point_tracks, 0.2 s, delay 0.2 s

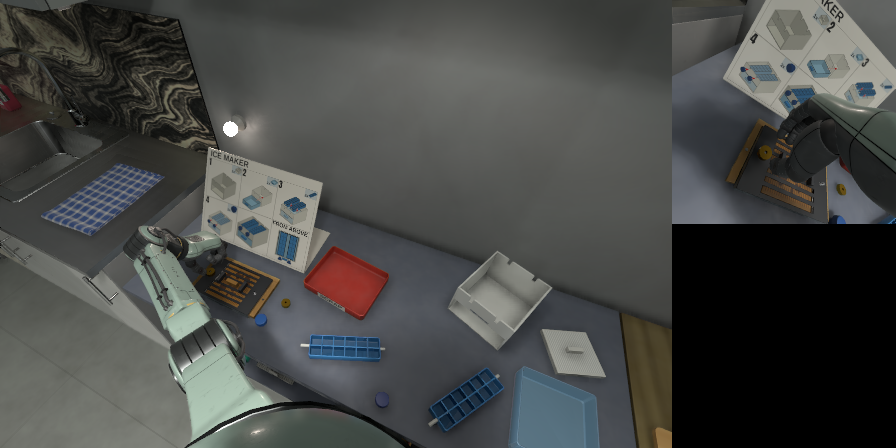R -382 121 976, 1 69 73, 50 -63 59, 36, tips 20 29 149, 30 83 150, 8 84 150, -13 48 80. Base. Head -18 47. Camera 881, 0 -68 -73
0: (195.8, 236.9, 0.888)
1: (201.6, 269.6, 0.959)
2: (215.2, 256.6, 0.992)
3: (0.020, 0.029, 0.149)
4: (0.030, 0.083, 0.150)
5: (0.008, 0.084, 0.150)
6: (-0.013, 0.048, 0.080)
base: (0.000, 0.000, 0.000)
head: (-0.314, 0.822)

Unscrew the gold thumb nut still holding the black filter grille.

0: (193.0, 237.5, 0.896)
1: (198.6, 269.7, 0.967)
2: (212.5, 256.8, 1.000)
5: (0.008, 0.083, 0.150)
head: (-0.312, 0.822)
